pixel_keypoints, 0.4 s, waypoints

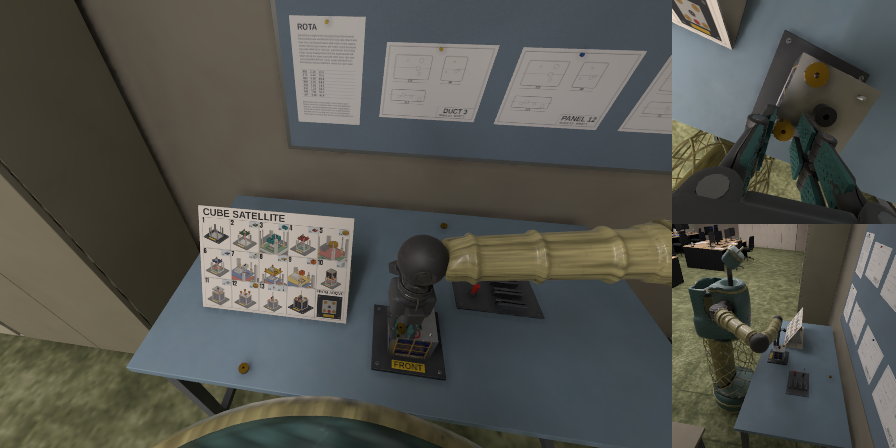R 149 230 645, 0 73 68, 100 0 0, 27. Base. Camera 748, 0 -73 -68

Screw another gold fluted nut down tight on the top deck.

R574605499558660479569639519 B500500500
